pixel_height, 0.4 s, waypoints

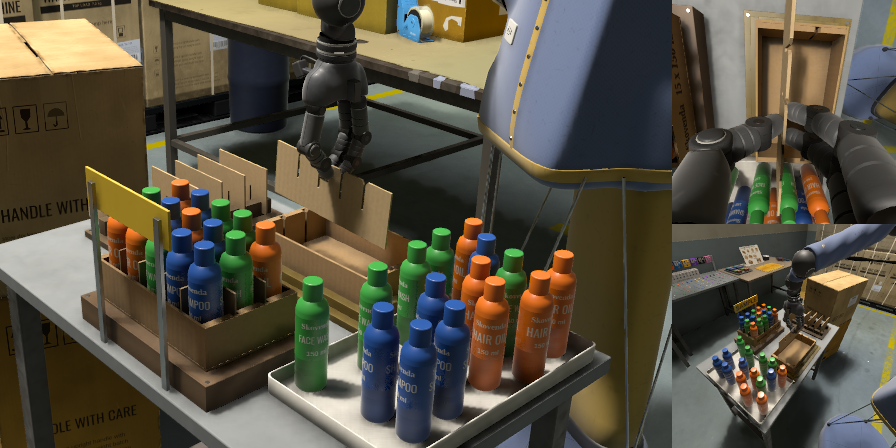R 9 499 1352, -1 100 7, 73 -4 68, 0, tips 0 -11 176, 15 10 178, -15 10 178. Base. Camera 706, 1 40 91, 100 -3 0

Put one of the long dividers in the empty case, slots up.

R335179187500500499500t500512494i500490496m500490496 B500500500
